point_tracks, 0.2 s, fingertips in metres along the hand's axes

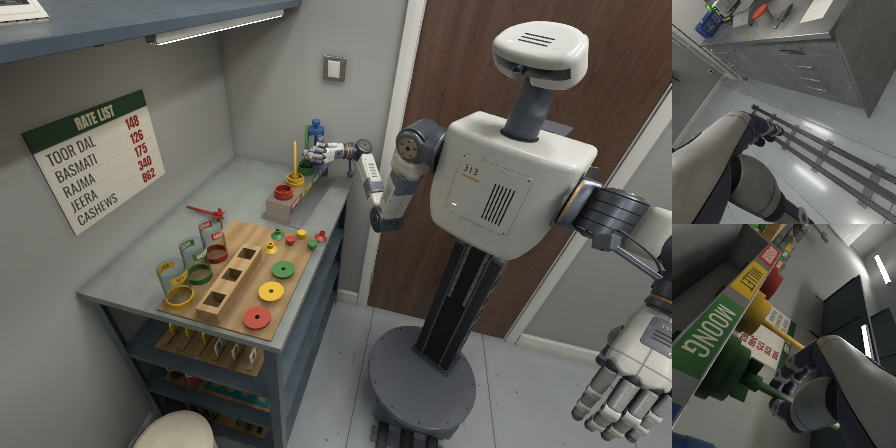R -112 -275 1267, -96 -24 14, -24 50 -83, 6, tips 15 35 124, 24 55 126, 6 57 125, -10 43 56, -22 42 51. L 372 232 476, -7 79 61, 69 -40 60, 96, tips 15 12 123, 21 -106 124, 4 -106 125, -13 -107 122, -28 -104 102. Base. Camera 1589, 7 -79 -61
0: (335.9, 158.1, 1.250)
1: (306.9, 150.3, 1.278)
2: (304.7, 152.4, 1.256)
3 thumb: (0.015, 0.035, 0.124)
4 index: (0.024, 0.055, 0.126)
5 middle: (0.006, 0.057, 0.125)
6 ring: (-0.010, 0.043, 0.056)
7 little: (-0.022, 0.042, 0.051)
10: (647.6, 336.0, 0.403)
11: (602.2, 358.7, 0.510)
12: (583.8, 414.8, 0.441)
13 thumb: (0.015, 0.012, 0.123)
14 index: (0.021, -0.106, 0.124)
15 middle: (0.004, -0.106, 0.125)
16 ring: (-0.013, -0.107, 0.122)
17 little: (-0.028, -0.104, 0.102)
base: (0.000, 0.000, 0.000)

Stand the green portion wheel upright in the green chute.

0: (335.9, 159.0, 1.253)
1: (306.6, 151.4, 1.278)
2: (305.0, 153.1, 1.261)
3 thumb: (0.016, 0.044, 0.121)
4 index: (0.023, 0.050, 0.124)
5 middle: (0.006, 0.052, 0.123)
7 little: (-0.021, 0.042, 0.051)
